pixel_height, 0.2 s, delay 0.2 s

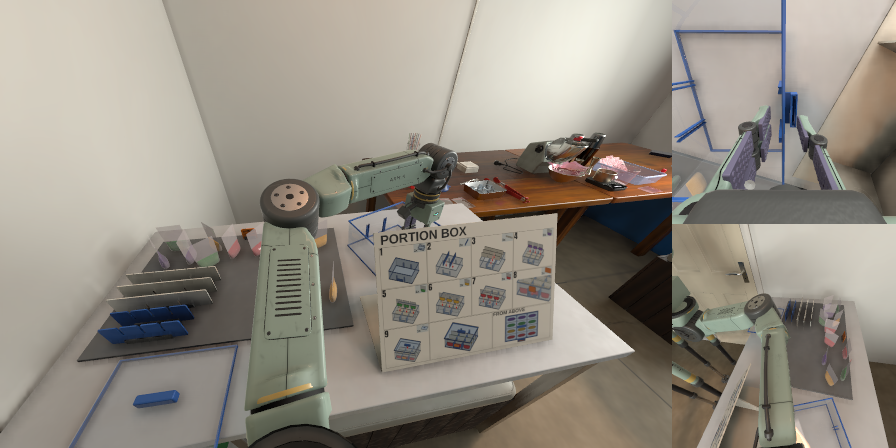R 232 441 507, 0 100 0, 51 0 -86, 34. Base. Camera 542, 0 60 80, 100 0 0

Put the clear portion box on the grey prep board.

R413240100500500500466 B500500500
